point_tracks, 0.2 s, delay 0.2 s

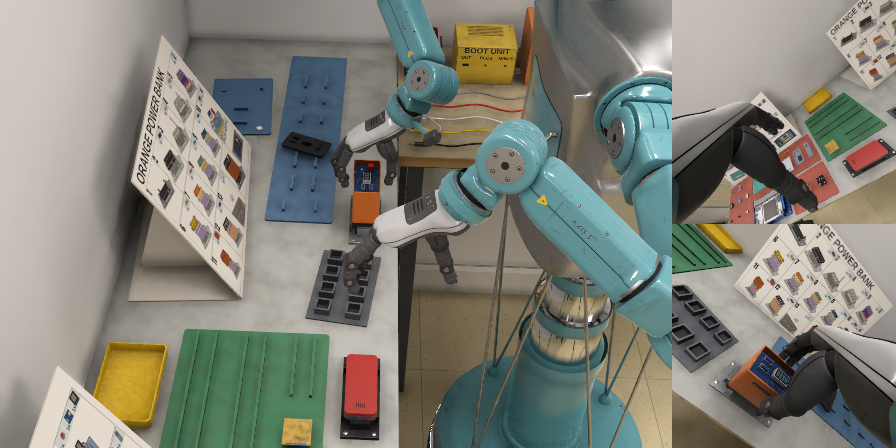R 54 -81 1688, 0 74 67, -100 -3 3, 62, tips 15 8 124, 24 85 126, 6 85 125. L 80 64 1147, -1 74 67, 100 -2 4, 96, tips 15 12 123, 21 -106 124, 4 -106 125. Base. Camera 1997, 1 -74 -67
0: (367.0, 122.6, 1.607)
1: (388.3, 178.0, 1.686)
2: (342.5, 176.8, 1.689)
3: (0.015, 0.008, 0.124)
4: (0.024, 0.085, 0.126)
5: (0.006, 0.085, 0.125)
10: (407.6, 200.8, 1.066)
11: (448.9, 274.6, 1.149)
12: (353.6, 276.9, 1.145)
13: (0.015, 0.012, 0.123)
14: (0.021, -0.106, 0.124)
15: (0.004, -0.106, 0.125)
base: (0.000, 0.000, 0.000)

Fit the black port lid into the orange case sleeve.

0: (365.9, 106.7, 1.592)
1: (387.7, 164.3, 1.669)
2: (340.8, 161.3, 1.675)
3: (0.015, 0.007, 0.124)
4: (0.024, 0.086, 0.126)
5: (0.006, 0.086, 0.125)
10: (407.4, 200.8, 1.066)
11: (449.0, 274.5, 1.149)
12: (353.6, 276.9, 1.144)
